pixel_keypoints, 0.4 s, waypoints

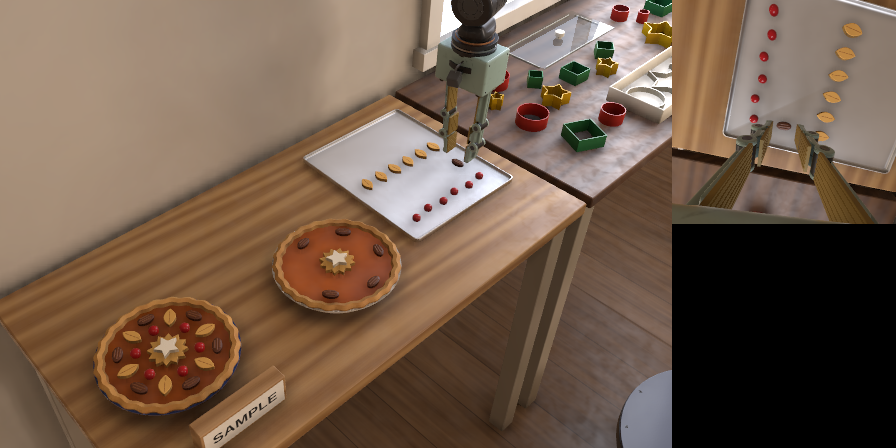R 272 -172 1595, 1 74 67, -73 -45 51, 43. Camera 998, -1 -74 -67

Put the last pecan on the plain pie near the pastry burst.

R629325510635403510611386510
